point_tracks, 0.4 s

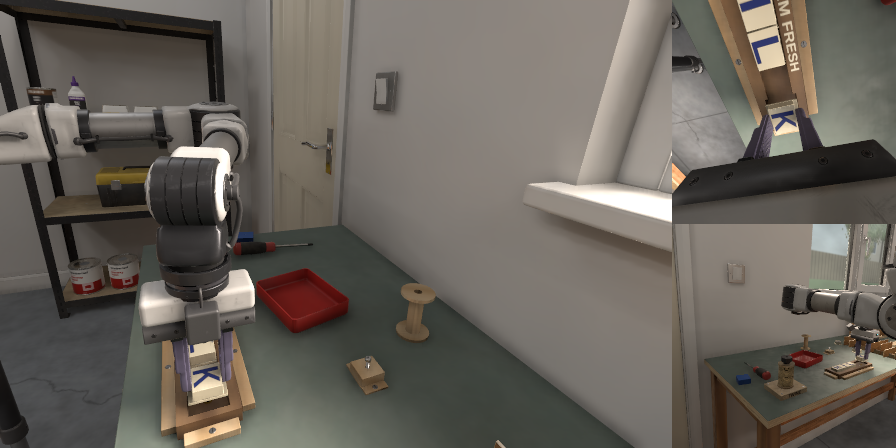R -155 178 415, -6 94 34, 91 -9 40, 33. Base. Camera 1170, 5 -94 -34
0: (197.4, 283.7, 0.374)
1: (180.8, 377.8, 0.405)
2: (227.9, 366.2, 0.426)
base: (0.000, 0.000, 0.000)

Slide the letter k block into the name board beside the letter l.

0: (198.3, 296.7, 0.386)
1: (186.6, 386.1, 0.418)
2: (223.7, 376.5, 0.436)
